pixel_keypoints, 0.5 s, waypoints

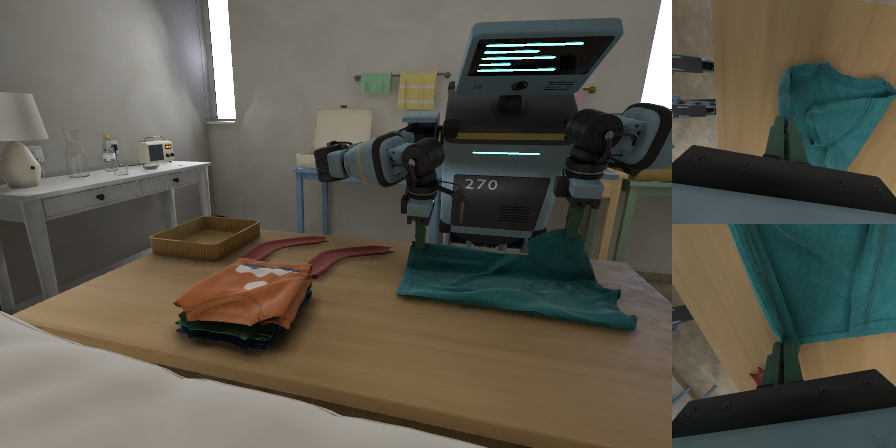R 200 43 900, 7 89 45, -33 45 -83, 3. L 492 13 794, 7 90 43, -33 43 -84, 4. Base. Camera 354, 0 -96 -27

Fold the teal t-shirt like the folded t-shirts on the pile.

R582464466582525482581537476 L753439430740529440736516448 B500500500
